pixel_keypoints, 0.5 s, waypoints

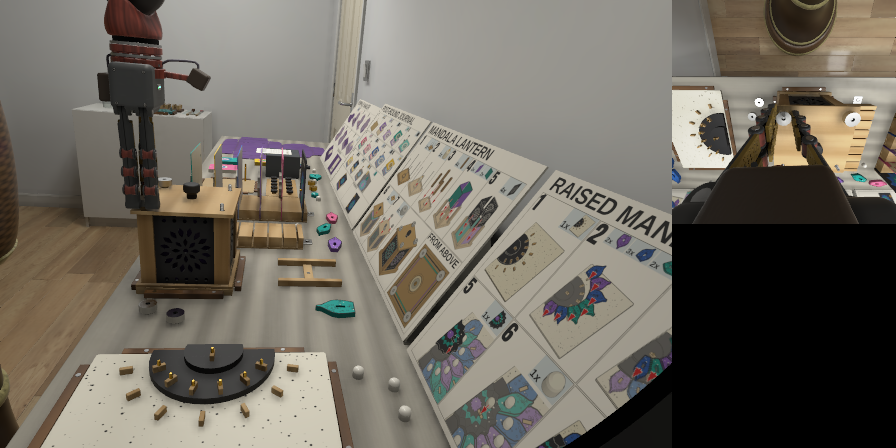R -281 -47 638, -9 94 34, -18 -35 92, 22. Base. Camera 359, 9 -94 -34

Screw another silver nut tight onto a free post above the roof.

R305327501305459493315444509 B500500500
